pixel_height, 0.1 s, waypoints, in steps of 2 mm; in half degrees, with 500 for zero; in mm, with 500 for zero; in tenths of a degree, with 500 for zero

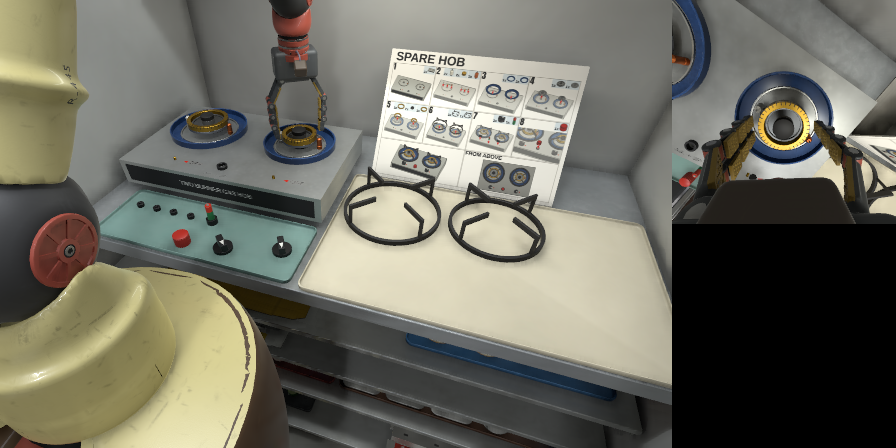R -94 446 866, -2 100 0, 96 2 27, 95. Base. Camera 1381, -1 66 75, 100 1 0

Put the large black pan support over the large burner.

R302117484500500500478 B500500500
